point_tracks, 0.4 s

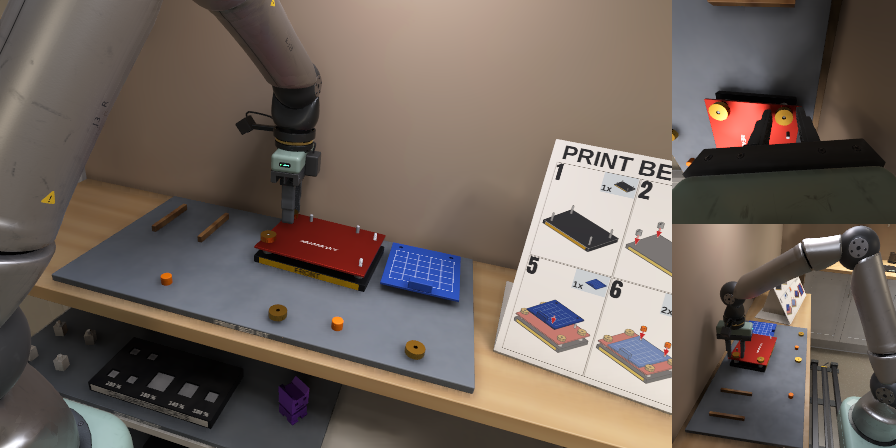R -81 -23 781, -9 88 46, 16 -44 88, 34. Camera 1261, 9 -88 -46
0: (293.0, 145.6, 0.726)
1: (286.2, 216.5, 0.757)
2: (293.8, 203.9, 0.805)

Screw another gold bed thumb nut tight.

0: (293.1, 145.2, 0.725)
1: (288.8, 213.6, 0.766)
2: (291.8, 206.0, 0.795)
